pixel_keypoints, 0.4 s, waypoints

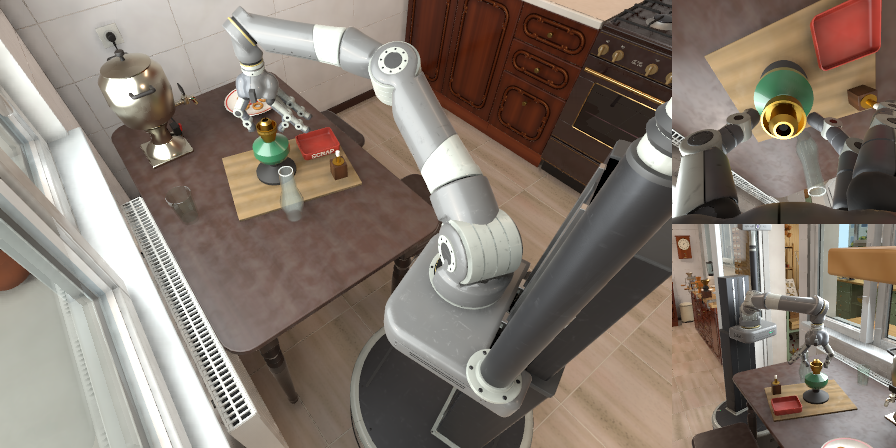R -205 -291 1157, 5 62 78, 100 1 -7, 65, tips 0 -45 176, 30 122 160, 0 43 178, -30 122 159. Base. Camera 1656, -5 -62 -78

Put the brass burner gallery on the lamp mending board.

R422298500417352500442352501t500505500i500503497m500495500r500503497 B500500500
